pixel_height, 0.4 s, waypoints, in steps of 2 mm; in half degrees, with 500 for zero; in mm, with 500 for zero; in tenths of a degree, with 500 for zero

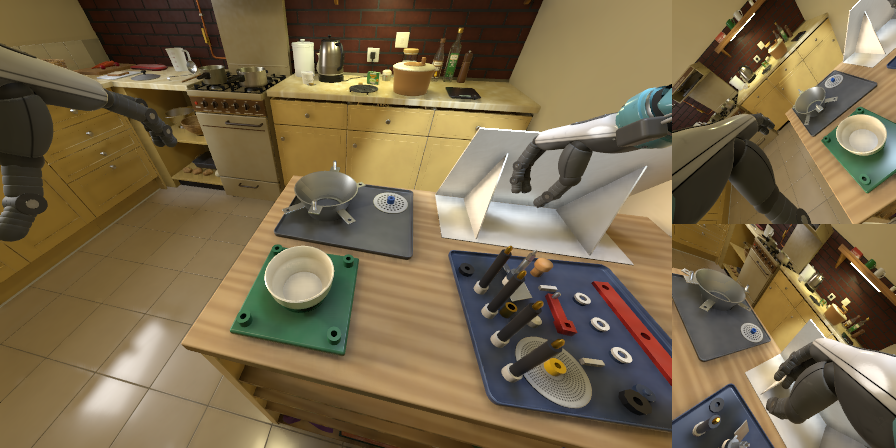R 325 227 327, 0 100 0, -15 0 99, 24, tips 15 27 124, 24 67 126, 6 66 125. L -229 137 211, 0 100 0, -17 0 -98, 96, tips 15 37 106, 21 -130 107, 4 -131 108. Base. Camera 1299, 0 67 74, 100 0 0

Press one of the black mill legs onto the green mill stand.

R531191536500500500501t500500500i500500500m500499500 L115184581t500500500i500500500m500500500 B503555443
